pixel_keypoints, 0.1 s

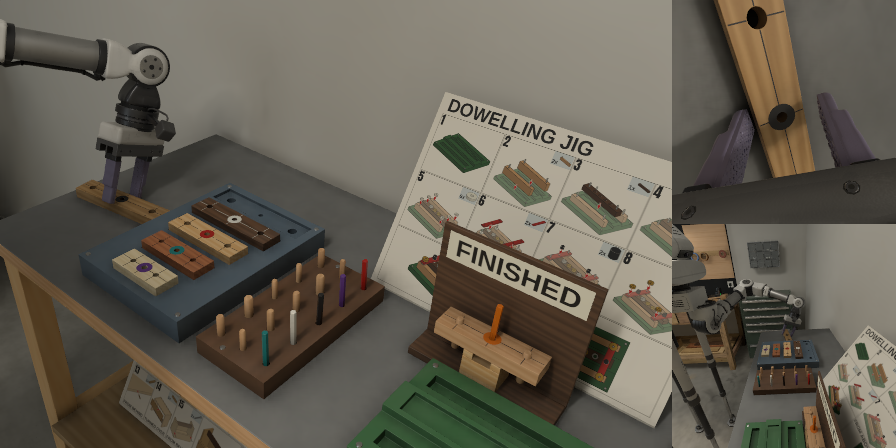R -367 -51 1104, -24 95 21, -43 9 -90, 52. Base. Camera 571, 5 -84 -54

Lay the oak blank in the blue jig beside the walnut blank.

R291356486303450501272463504 B500500500
